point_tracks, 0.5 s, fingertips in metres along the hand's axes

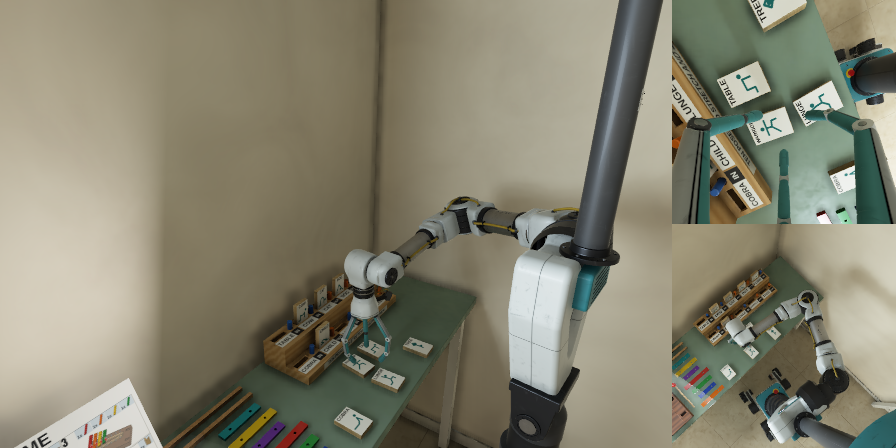R 91 381 1215, 7 93 36, -3 36 -93, 74, tips 0 -44 199, 37 22 199, -38 22 200. Base. Camera 847, 0 -94 -35
0: (364.2, 318.3, 1.172)
1: (365.5, 342.8, 1.259)
2: (366.8, 363.9, 1.171)
3 thumb: (0.000, -0.044, 0.199)
4 index: (0.037, 0.022, 0.199)
5 middle: (-0.038, 0.022, 0.200)
base: (0.000, 0.000, 0.000)

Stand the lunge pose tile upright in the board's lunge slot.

0: (368.3, 326.6, 1.172)
1: (381.8, 356.6, 1.233)
2: (383.3, 372.5, 1.141)
3 thumb: (0.000, -0.043, 0.199)
4 index: (0.038, 0.022, 0.199)
